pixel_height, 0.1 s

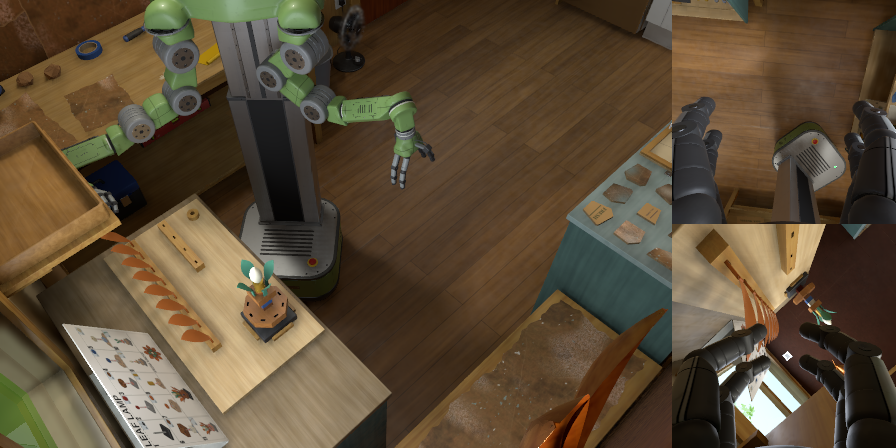R -786 1370 1095, 78 30 -54, 58 -66 48, 30, tips 18 -23 146, 18 23 147, -18 23 146, -18 -22 146. L 162 1421 1280, 18 98 -10, -70 5 -71, 126, tips 18 74 147, 18 -74 147, -18 -74 147, -18 74 147. Base. Camera 1540, -5 80 60, 100 6 0

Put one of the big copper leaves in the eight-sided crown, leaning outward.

R097225148506496505501t500501500i500500500m500499500r500500500 L412169119500500500500
